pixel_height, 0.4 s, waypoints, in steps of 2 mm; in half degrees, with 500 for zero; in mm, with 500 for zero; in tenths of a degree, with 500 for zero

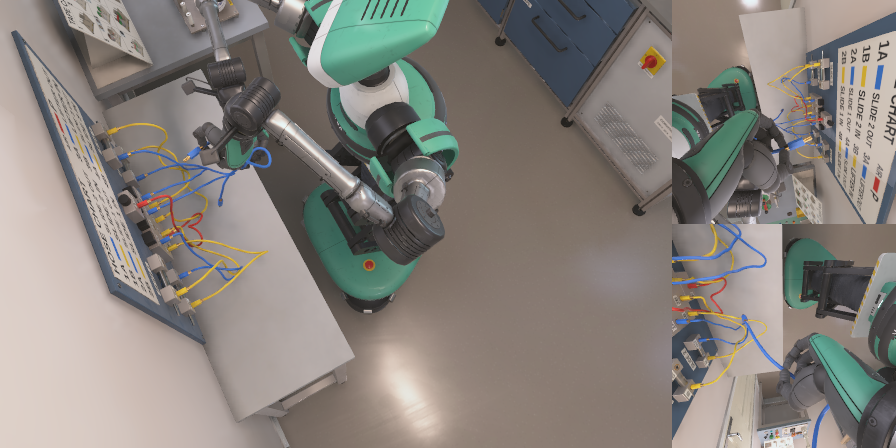R -239 1037 533, -8 43 -90, 29 87 39, 0, tips 18 45 106, 19 60 107, 7 45 64, -10 42 57, -22 41 52. L -266 828 483, -80 43 41, -31 -89 32, 0, tips 18 -38 106, 19 -53 108, 7 -45 62, -10 -43 56, -22 -42 51. Base. Camera 2209, -2 93 36, 100 2 0

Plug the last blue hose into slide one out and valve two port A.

R239170586500500500518t499479500i498509500m500499510r500499507l501498507 L203146708484501510500t503481488i504519486m500500500r500501500l501501501 B500500500
